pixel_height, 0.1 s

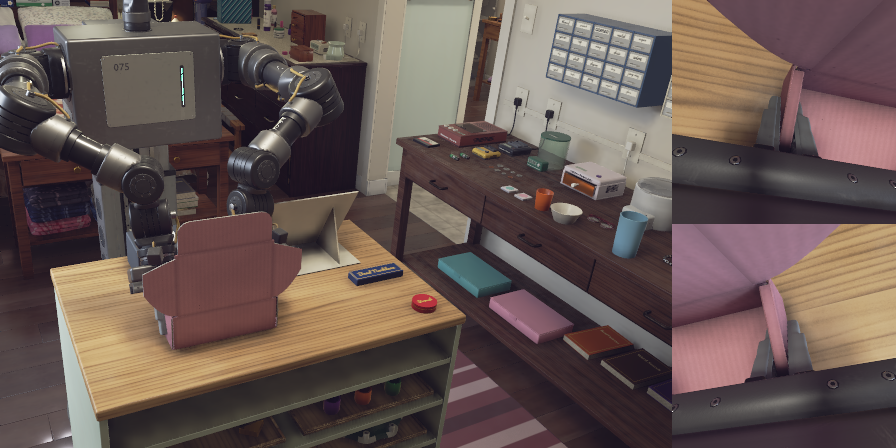R -261 743 1070, 24 85 -47, -89 0 -45, 9. L -80 740 1156, 25 84 -49, -89 1 -45, 9. Base. Camera 771, 3 43 90, 100 -7 0

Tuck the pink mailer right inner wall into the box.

R170327027499501499517 L267307027500500501517 B500500500
